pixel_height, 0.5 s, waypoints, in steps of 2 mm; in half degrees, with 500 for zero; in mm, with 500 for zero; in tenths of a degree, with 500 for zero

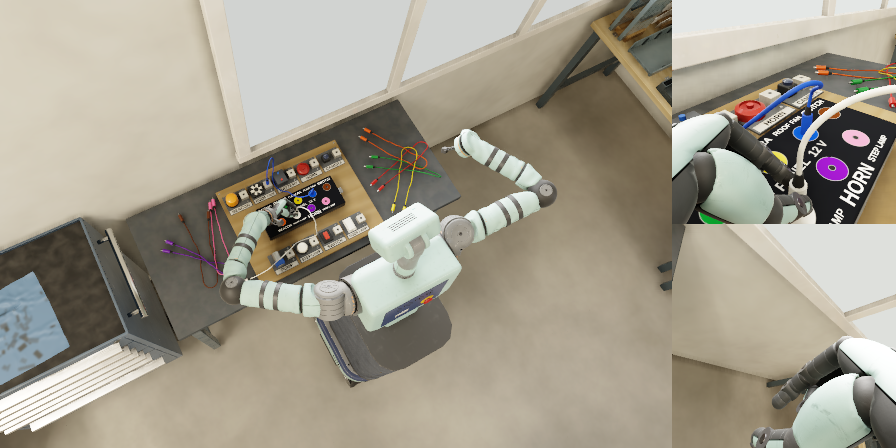R 602 1633 901, 25 97 -6, 20 0 98, 11, tips 13 23 104, 13 55 105, 5 37 63. L -21 1797 683, 72 69 -5, -6 -1 -100, 1, tips 13 -30 104, 13 -49 106, 5 -38 53. Base. Camera 2694, 7 94 33, 100 -7 0

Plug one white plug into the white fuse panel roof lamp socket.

R463145531500500500499t500500500i500500500m500500500 L295213444500500500499t503478491i505525489 B500500500
